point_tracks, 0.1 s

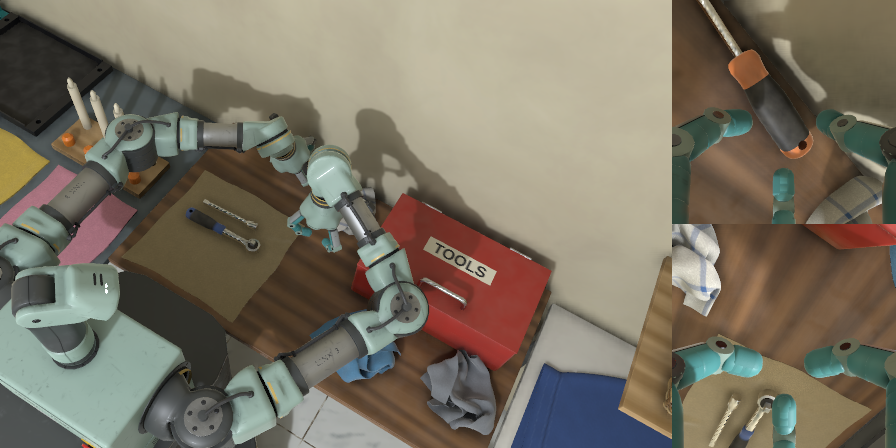R -35 23 1277, -10 51 85, -50 72 -49, 34, tips 0 -25 132, 21 12 132, -22 13 132. L -86 -147 1466, 20 15 97, 60 -80 0, 55, tips 0 36 147, 31 -18 147, -30 -18 147. Base. Camera 1232, 10 -51 -85
0: (323.4, 203.7, 1.175)
1: (325.1, 224.7, 1.290)
2: (312.4, 242.8, 1.264)
3: (0.000, -0.025, 0.132)
4: (0.021, 0.012, 0.132)
5: (-0.022, 0.013, 0.132)
10: (286.7, 151.0, 1.350)
11: (309.4, 152.1, 1.466)
12: (291.3, 176.1, 1.466)
13: (0.000, 0.036, 0.147)
14: (0.031, -0.018, 0.147)
15: (-0.030, -0.018, 0.147)
base: (0.000, 0.000, 0.000)

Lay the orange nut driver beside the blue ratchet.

0: (323.3, 203.7, 1.175)
1: (325.2, 224.6, 1.290)
2: (312.3, 242.9, 1.264)
10: (287.3, 153.6, 1.362)
11: (310.0, 154.5, 1.478)
12: (292.0, 178.4, 1.478)
13: (0.000, 0.035, 0.147)
15: (-0.031, -0.018, 0.147)
